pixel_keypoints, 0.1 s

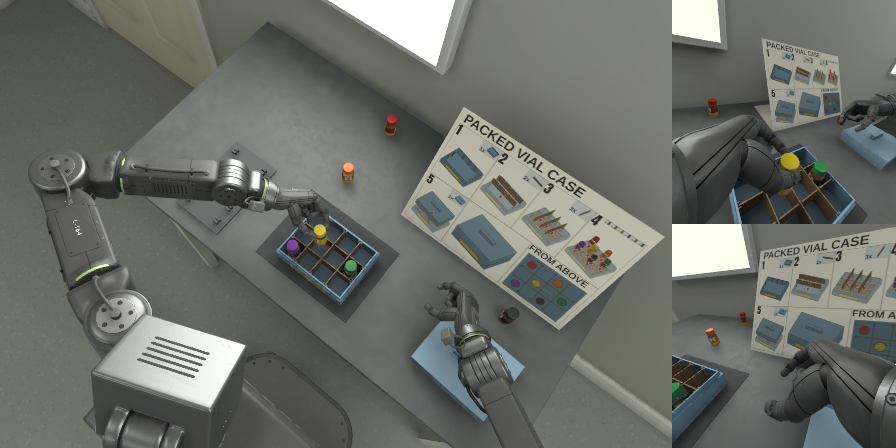R 201 148 1021, -58 -12 81, 58 -76 30, 22, tips 13 15 105, 13 64 105, 5 36 62, -8 34 55, -18 33 50. L -35 10 1039, 47 80 37, -79 57 -22, 11, tips 13 -23 104, 14 -55 105, 6 -38 53, -8 -34 48, -18 -35 44. Base. Camera 1093, 0 -37 -93

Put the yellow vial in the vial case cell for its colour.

R680656486624640491638613492t500500500i500500500m500500500l500500500 L454439509478516509486509506t501488496i501512496m500500500r499499499l500500499 B500500500
